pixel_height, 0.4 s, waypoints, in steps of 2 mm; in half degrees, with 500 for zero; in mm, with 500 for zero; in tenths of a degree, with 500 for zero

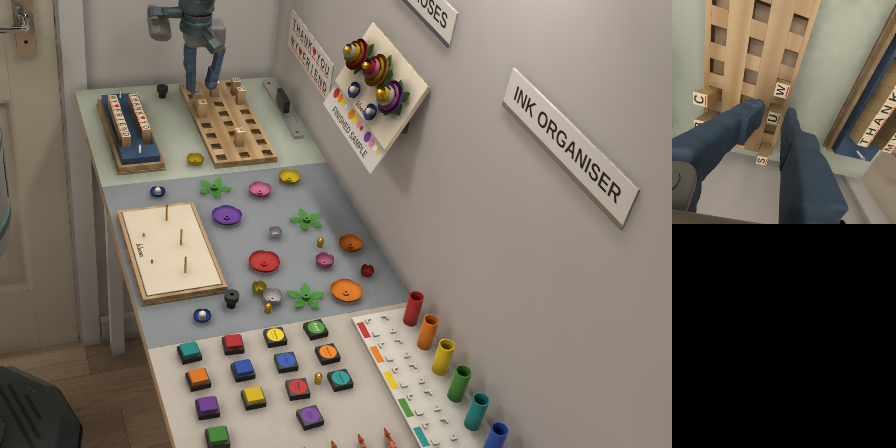R -184 961 1650, 0 100 -1, -94 0 -35, 26. Base. Camera 1886, 8 62 78, 99 -13 0

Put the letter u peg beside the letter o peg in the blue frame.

R194097447501500499500 B500500500
